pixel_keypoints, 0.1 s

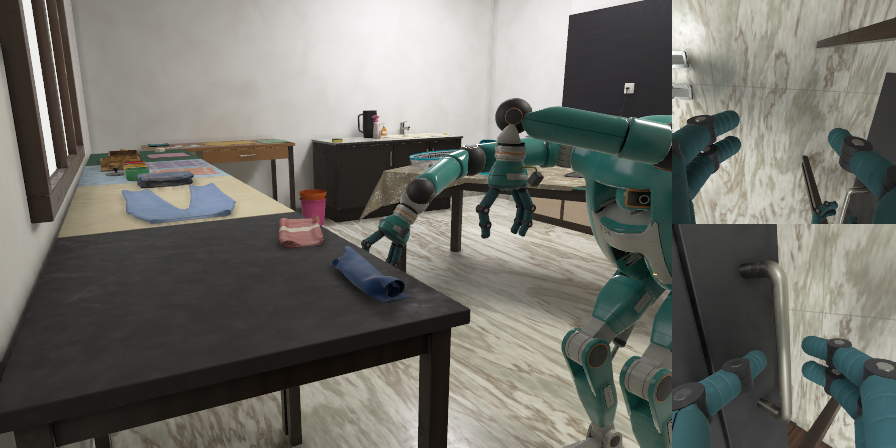R 90 111 1292, -55 83 -5, 73 51 46, 28, tips 0 -23 145, 12 22 146, -12 22 147. L 353 12 1063, -2 98 22, -91 7 -41, 71, tips 0 45 145, 12 -43 146, -12 -43 146. Base. Camera 1188, -2 -97 -24

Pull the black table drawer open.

R555512498524565500535576497t500501500i500500500m500499500 L670422500647509499682504501t500501500i500500500m500500500 B500500500
